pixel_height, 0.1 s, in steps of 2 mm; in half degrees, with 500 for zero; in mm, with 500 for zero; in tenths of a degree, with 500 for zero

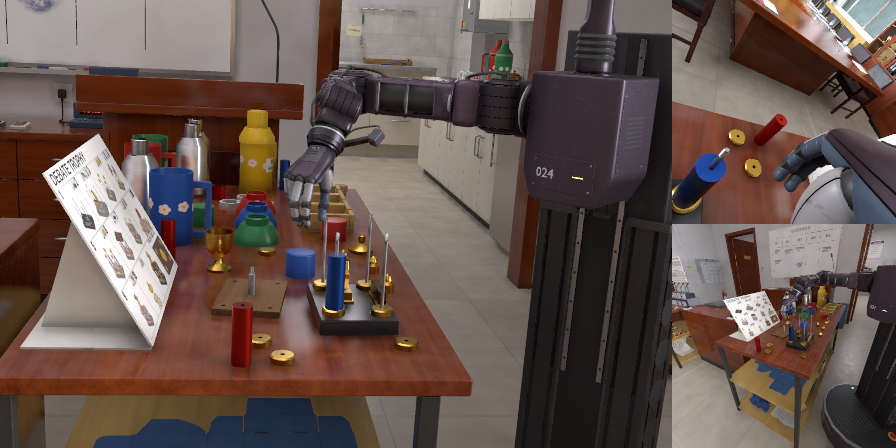R -23 305 1305, 1 100 -1, -52 0 -86, 41, tips 12 13 105, 20 66 106, 5 66 106, -9 34 55, -18 34 49. Base. Camera 1245, 1 23 97, 100 -5 0

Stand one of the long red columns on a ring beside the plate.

R289210470500517500501t500499500m500501500r500500500l500499501 B500500500
